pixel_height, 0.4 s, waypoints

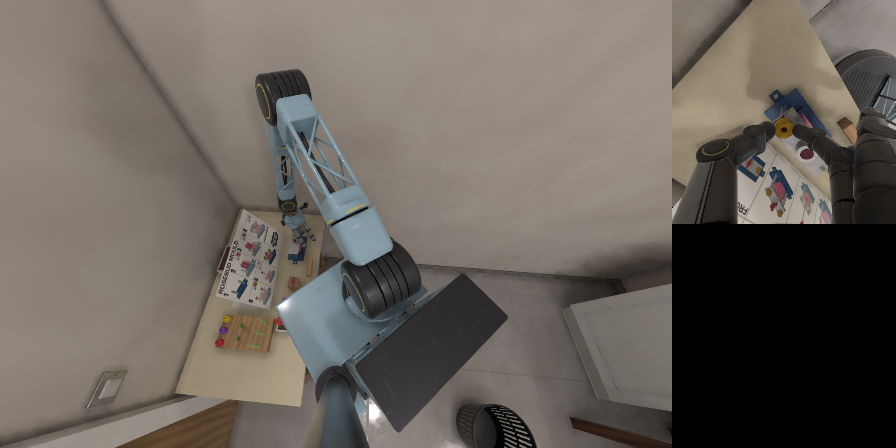R -214 1064 584, 0 100 -1, 70 0 -72, 21, tips 0 -23 175, 30 106 172, 0 21 178, -30 103 174. Base. Camera 1181, 0 86 50, 100 0 0

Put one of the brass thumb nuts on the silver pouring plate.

R296229111500500500485t500507498i500503497m500487496r500507495 B500500500
